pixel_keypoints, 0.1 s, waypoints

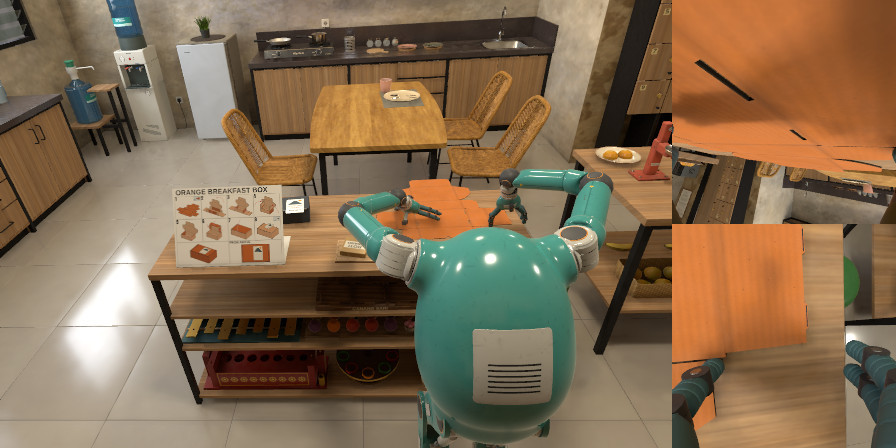R 693 -11 1769, 23 67 70, 97 -17 -15, 109, tips 0 -64 146, 12 63 147, -12 63 147. L 356 -47 1891, 50 24 83, -82 -17 55, 126, tips 0 98 129, 12 -96 133, -12 -96 133. Base. Camera 1813, -6 -84 -54

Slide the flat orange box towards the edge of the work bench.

R702465489682501489716492489t500500500i500500500m500500500 L600473487592481488625488488t500497502i500503502m500503502 B500500500
